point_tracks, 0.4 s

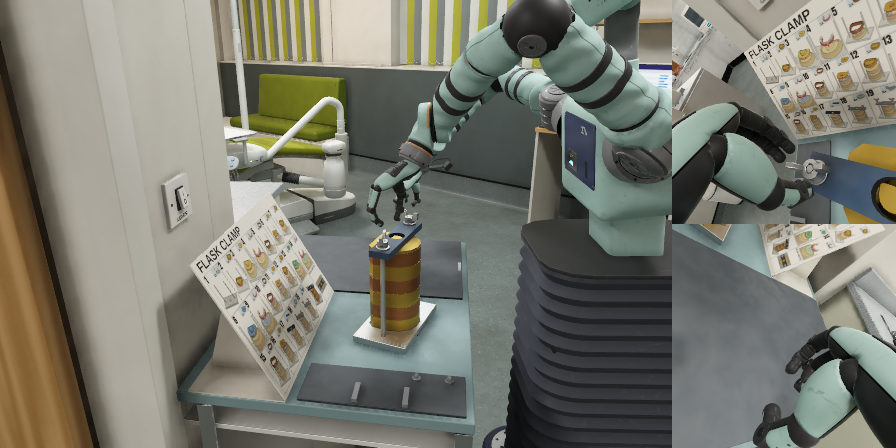R 211 -46 1570, 4 94 35, -82 23 -52, 21, tips 13 16 91, 14 63 91, 6 36 63. L 101 -13 1038, 3 94 35, 89 -19 41, 30, tips 13 -18 105, 18 -60 105, 4 -61 105. Base. Camera 1396, -4 -94 -35
0: (406.7, 168.1, 1.528)
1: (411.6, 206.0, 1.581)
2: (401.1, 209.1, 1.559)
3: (0.013, 0.016, 0.091)
4: (0.014, 0.063, 0.091)
5: (0.006, 0.036, 0.063)
10: (386.7, 156.3, 0.996)
11: (397.5, 214.3, 1.048)
12: (375.8, 218.9, 1.028)
13: (0.013, -0.018, 0.105)
14: (0.018, -0.060, 0.105)
15: (0.004, -0.061, 0.105)
base: (0.000, 0.000, 0.000)

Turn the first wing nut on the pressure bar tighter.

0: (406.8, 168.0, 1.528)
1: (411.7, 206.0, 1.581)
2: (401.1, 209.0, 1.560)
3: (0.013, 0.015, 0.090)
10: (397.1, 146.7, 1.042)
11: (408.5, 203.4, 1.089)
12: (385.1, 205.8, 1.080)
15: (0.004, -0.060, 0.106)
